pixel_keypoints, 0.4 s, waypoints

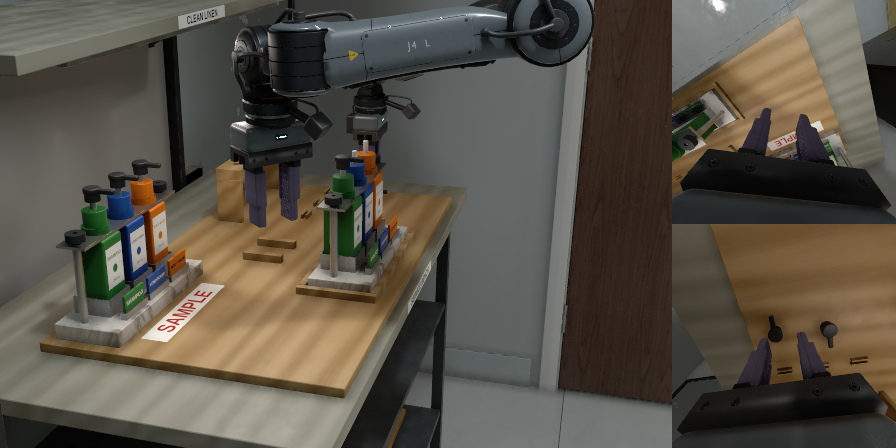R 69 -108 1777, 0 94 34, -28 33 -90, 38. L -82 -15 1155, 1 94 34, -82 20 -53, 37. Base. Camera 580, 0 -94 -34

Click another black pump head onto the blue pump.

R535343511538423511531434511 L434349500 B500500500
